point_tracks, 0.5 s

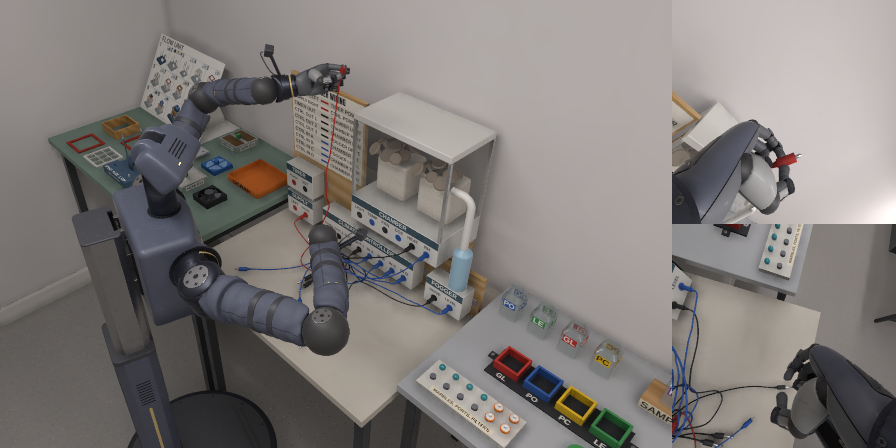R -6 174 1585, -14 24 96, 37 91 -18, 9, tips 18 30 106, 18 64 108, 7 43 74, -10 40 66, -22 39 60. L 28 -382 1496, 85 18 -50, -51 52 -68, 0, tips 17 -35 105, 19 -57 107, 6 -45 63, -10 -43 56, -22 -42 51. Base. Camera 2133, 1 -79 -61
0: (339.3, 280.4, 1.470)
1: (330.8, 282.0, 1.587)
2: (334.7, 291.9, 1.582)
3: (0.018, 0.030, 0.106)
4: (0.018, 0.064, 0.108)
5: (0.007, 0.043, 0.074)
6: (-0.010, 0.040, 0.066)
7: (-0.022, 0.039, 0.060)
10: (307.4, 72.0, 1.556)
11: (343.9, 75.6, 1.489)
12: (347.8, 72.9, 1.503)
13: (0.017, -0.035, 0.105)
14: (0.019, -0.057, 0.107)
15: (0.006, -0.045, 0.063)
16: (-0.010, -0.043, 0.056)
17: (-0.022, -0.042, 0.051)
base: (0.000, 0.000, 0.000)

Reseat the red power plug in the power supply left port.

0: (339.3, 280.3, 1.470)
1: (330.8, 281.9, 1.587)
2: (334.8, 291.9, 1.582)
3: (0.017, 0.030, 0.106)
4: (0.017, 0.064, 0.108)
7: (-0.021, 0.039, 0.059)
10: (306.8, 53.2, 1.524)
11: (344.1, 56.0, 1.457)
12: (348.1, 53.5, 1.470)
13: (0.021, -0.060, 0.089)
14: (0.025, -0.033, 0.088)
